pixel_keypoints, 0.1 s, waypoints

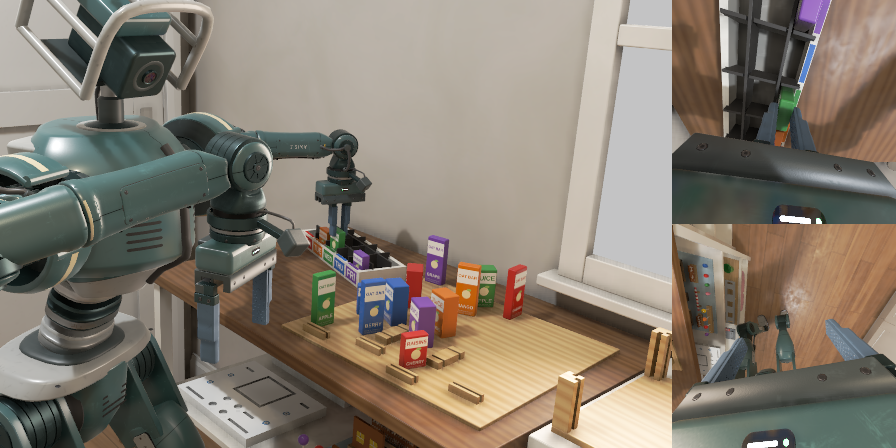R -119 129 945, -4 96 29, -39 25 -88, 110. L 6 15 1880, -4 96 29, -90 9 -42, 18. Base. Camera 647, 4 -96 -29

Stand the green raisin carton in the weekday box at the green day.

R401518500 L504445503495519504507517502 B500500500
